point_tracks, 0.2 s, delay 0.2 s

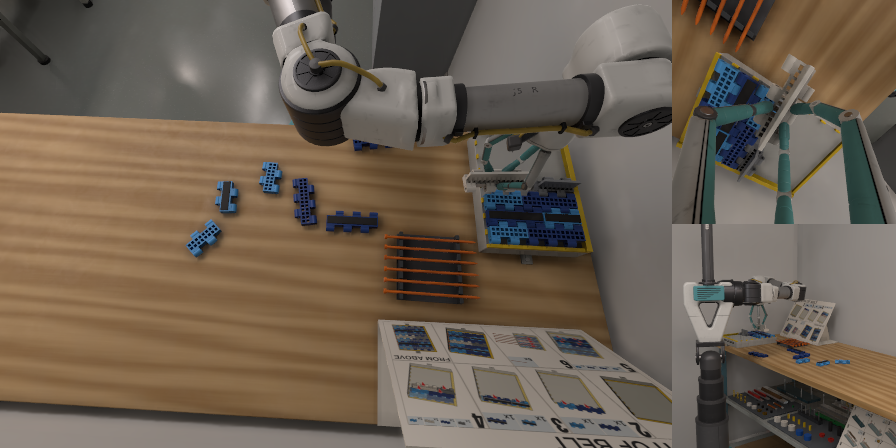R 339 -102 639, 0 35 94, -1 -94 35, 24, tips 0 -23 199, 14 8 199, -13 8 199. Base. Camera 682, 0 -34 -94
0: (533.0, 139.2, 0.526)
1: (500.3, 183.5, 0.631)
2: (496.2, 164.9, 0.646)
3: (0.000, -0.023, 0.199)
4: (0.014, 0.008, 0.199)
5: (-0.013, 0.008, 0.199)
base: (0.000, 0.000, 0.000)

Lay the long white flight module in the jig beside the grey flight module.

0: (556.3, 140.0, 0.561)
1: (521.0, 178.9, 0.669)
2: (518.8, 167.2, 0.679)
3: (0.000, -0.012, 0.196)
4: (-0.002, -0.001, 0.194)
5: (0.001, -0.001, 0.194)
